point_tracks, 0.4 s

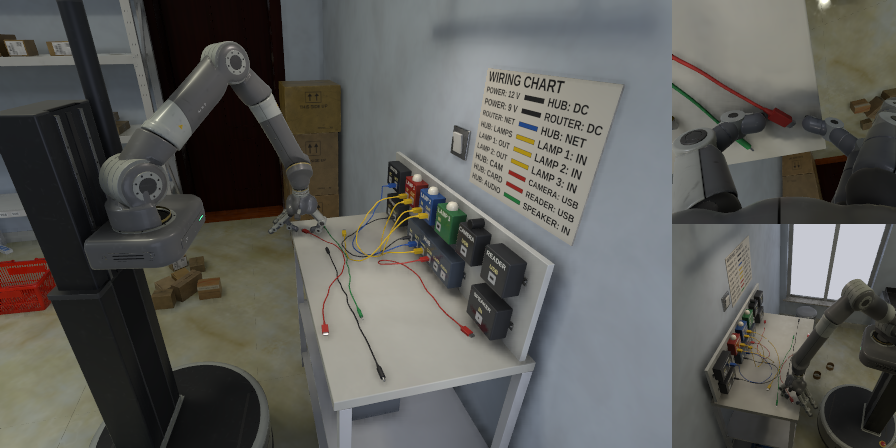R -121 27 1428, 2 78 63, -99 -8 13, 44, tips 0 -35 157, 30 124 158, 0 33 159, -30 123 159. Camera 671, -1 -89 -45
0: (301.1, 204.8, 1.353)
1: (311.7, 230.5, 1.424)
2: (295.4, 229.2, 1.433)
3: (0.000, -0.035, 0.157)
4: (0.030, 0.124, 0.158)
5: (0.000, 0.033, 0.159)
6: (-0.030, 0.123, 0.159)

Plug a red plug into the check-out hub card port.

0: (301.1, 205.5, 1.354)
1: (310.3, 231.1, 1.426)
2: (296.7, 230.0, 1.433)
3: (0.000, -0.029, 0.158)
4: (0.030, 0.124, 0.157)
5: (0.000, 0.028, 0.160)
6: (-0.030, 0.125, 0.157)
